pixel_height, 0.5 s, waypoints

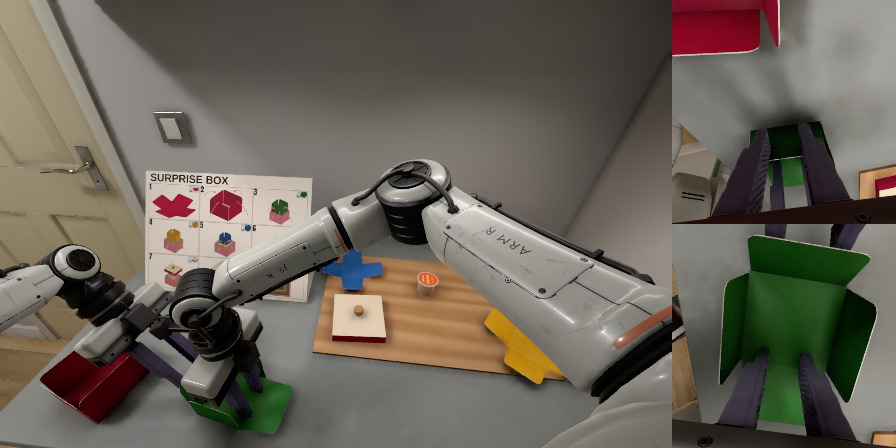R -155 538 239, 8 100 -2, 26 0 97, 31. L -266 505 269, 52 85 -13, 26 -1 96, 30. Base. Camera 551, 0 56 83, 100 0 0

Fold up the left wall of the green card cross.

R249397012500500500500 L217382032498500493500 B500500500
